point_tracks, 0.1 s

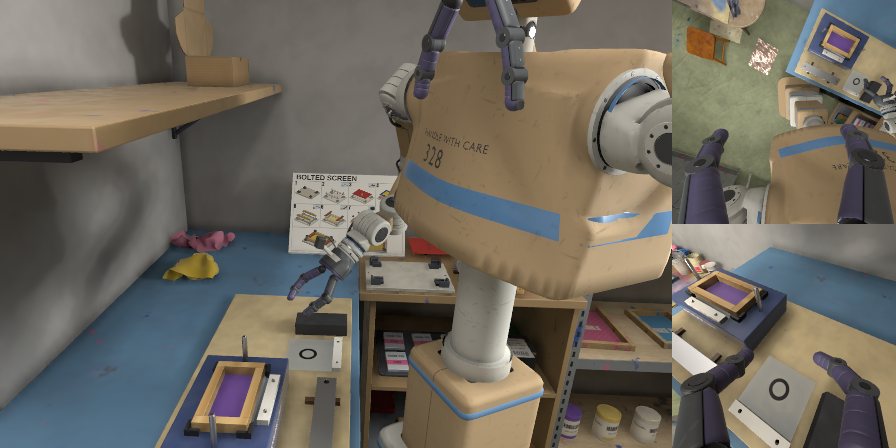R -80 175 1015, -69 71 -15, -46 -27 85, 69, tips 0 -43 146, 0 42 146. L 129 -137 468, -2 95 33, -39 -31 87, 126, tips 0 75 146, 0 -74 147. Base. Camera 644, 2 -95 -33
0: (336.3, 262.8, 1.033)
1: (307.4, 310.4, 0.978)
2: (291.7, 293.8, 1.053)
3: (0.000, -0.043, 0.146)
4: (0.000, 0.042, 0.146)
10: (475.3, -43.5, 0.429)
11: (421.3, 85.8, 0.531)
12: (513.2, 93.6, 0.405)
13: (0.000, 0.075, 0.146)
14: (0.000, -0.074, 0.147)
base: (0.000, 0.000, 0.000)

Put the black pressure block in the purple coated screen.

0: (348.7, 263.7, 1.055)
1: (315.1, 307.5, 1.012)
2: (305.1, 289.9, 1.092)
10: (475.2, -43.8, 0.429)
11: (421.2, 85.7, 0.531)
12: (513.1, 93.4, 0.405)
